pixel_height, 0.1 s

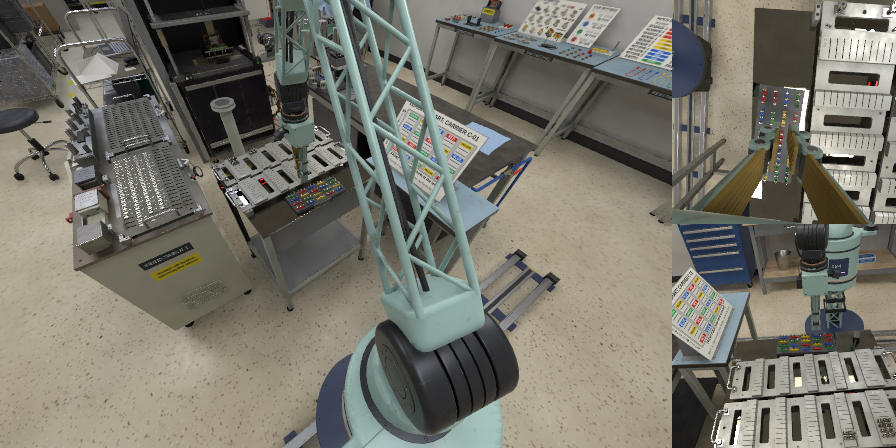R -136 661 808, 0 100 0, -56 0 83, 13. Camera 795, 0 77 64, 100 0 0

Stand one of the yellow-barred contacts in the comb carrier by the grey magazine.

R302182089500500500500
